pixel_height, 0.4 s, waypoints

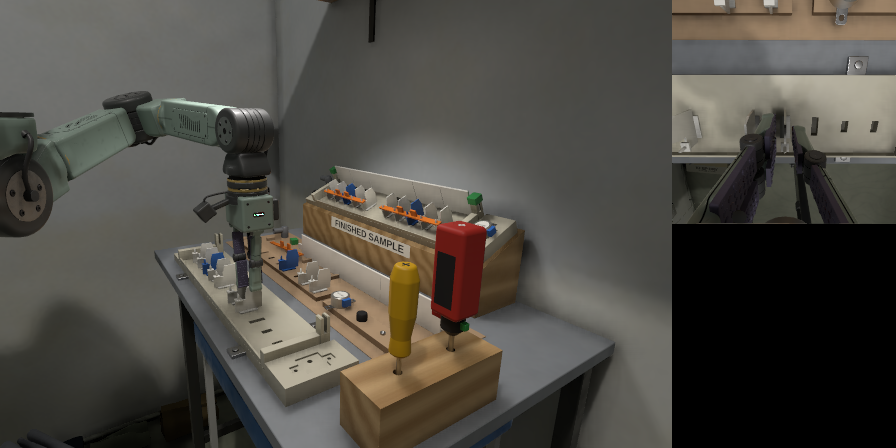R -140 267 635, 0 100 0, 55 0 -84, 16. Base. Camera 339, 0 26 97, 100 -1 0

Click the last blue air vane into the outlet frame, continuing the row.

R281238097500500500504 B500500500
